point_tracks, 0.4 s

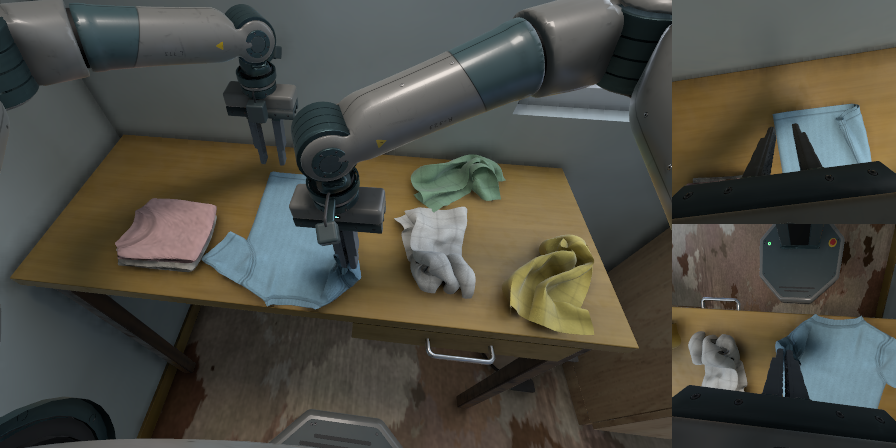R 24 62 580, 14 60 78, -97 -8 24, 4. L -141 -149 736, 0 60 80, 99 9 -7, 31. Base. Head 7 53. Camera 1413, 0 -60 -80
0: (339.4, 216.2, 0.486)
1: (355.3, 259.1, 0.577)
2: (341.7, 257.7, 0.583)
10: (262.8, 109.3, 0.640)
11: (283.4, 157.3, 0.734)
12: (261.0, 155.5, 0.738)
base: (0.000, 0.000, 0.000)
head: (0.122, 0.920)

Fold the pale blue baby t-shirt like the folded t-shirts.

0: (302.5, 214.9, 0.493)
1: (332.6, 257.4, 0.578)
2: (319.6, 255.3, 0.589)
10: (262.7, 109.4, 0.640)
11: (283.4, 157.3, 0.734)
12: (260.9, 155.6, 0.738)
head: (0.120, 0.919)
